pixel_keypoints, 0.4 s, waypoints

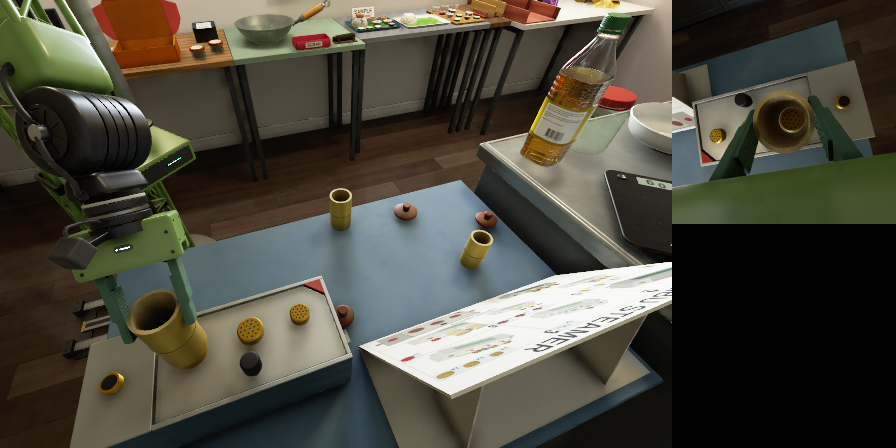R -222 132 392, 20 95 22, -94 25 -23, 60. Base. Camera 1508, -1 -69 -72

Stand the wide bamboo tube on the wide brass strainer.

R301534532360648527303675533
